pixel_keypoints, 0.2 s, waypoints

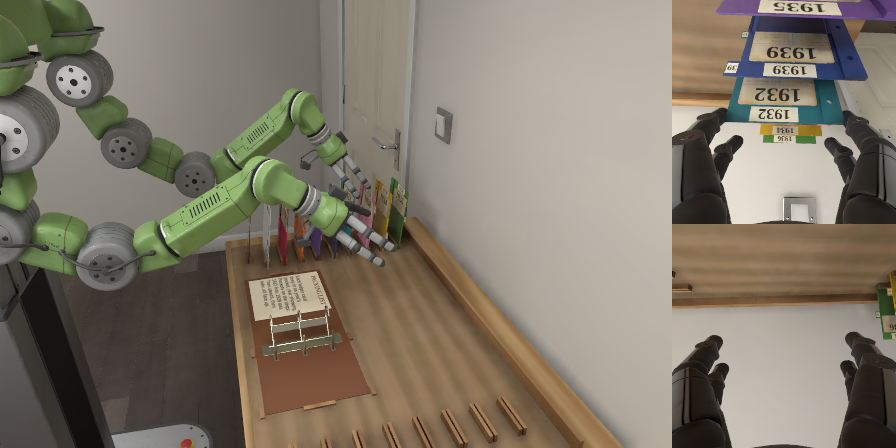R 75 24 992, 80 41 44, -25 -45 86, 126, tips 18 -76 145, 18 76 145, -18 77 145, -18 -77 145. L 49 -118 1309, 56 66 50, -25 -44 86, 122, tips 18 69 146, 18 -68 146, -18 -58 148, -18 59 148. Base. Camera 719, -1 -89 -46

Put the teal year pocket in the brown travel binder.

R478481542539530540520484530t500498499i500503499m500503499r500497499 L495380472514418470528444478t500495501i500508502m500500500r500500500 B500500500
